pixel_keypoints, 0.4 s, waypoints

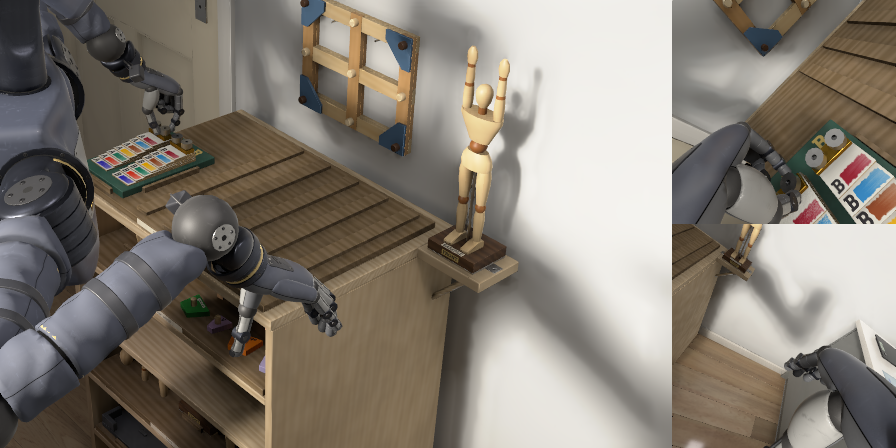R -71 136 1395, -3 85 53, 84 -26 48, 96, tips 15 -12 123, 21 106 124, 4 106 125, -13 107 122, -28 104 102. L -344 -195 2253, -4 85 53, -86 25 -45, 7, tips 16 -30 124, 15 -61 125, 6 -44 68, -10 -41 60, -21 -39 54. Base. Camera 1109, 4 -85 -53

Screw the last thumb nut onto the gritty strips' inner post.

R444541501403682501481639501 L327273499324354502335355496t501481493i503518493m500500496r500499497l500499498 B501500500
